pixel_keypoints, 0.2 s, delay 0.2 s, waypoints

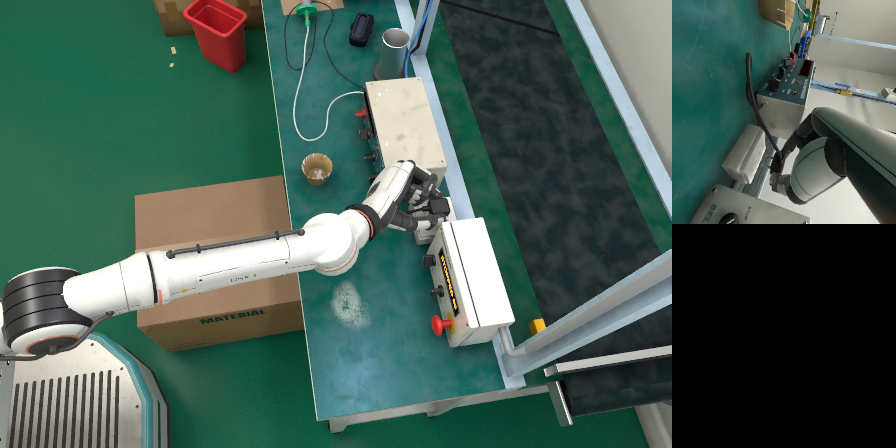R 199 -37 1027, 87 17 46, -3 -91 40, 17, tips 21 40 176, 22 92 178, 9 63 89, -14 60 80, -31 59 73. Camera 1743, 4 -44 -90

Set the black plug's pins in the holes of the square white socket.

R551452505601477508600463501t501514496i502487497m500499500r500500500l501500501
